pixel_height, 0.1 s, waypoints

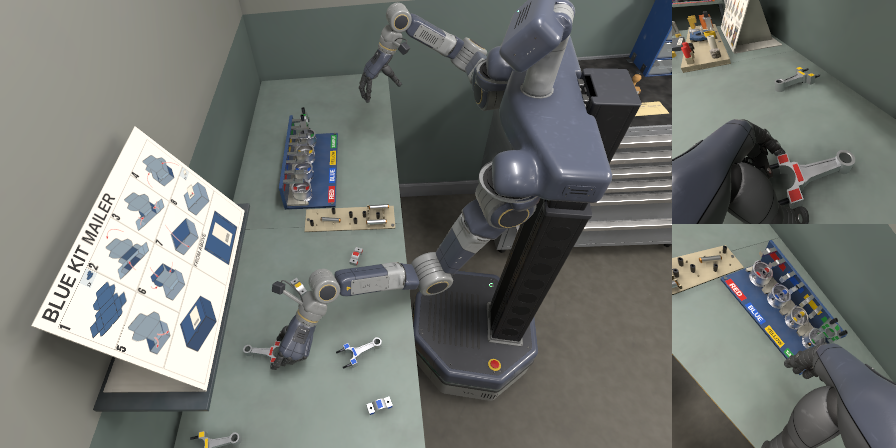R 83 832 1264, 25 97 6, -94 26 -24, 96, tips 15 -12 123, 21 106 124, 4 106 125, -13 107 122, -28 104 102. L -252 1056 452, -55 83 8, 14 0 99, 41, tips 15 -8 125, 15 -84 126, 6 -43 75, -10 -40 66, -21 -39 59. Base. Camera 1074, -7 77 64, 100 9 0

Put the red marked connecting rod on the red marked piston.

R382090242500500500500 L276351019500500501495t500497500i500505500m500500500r500500500l500500500 B500499500
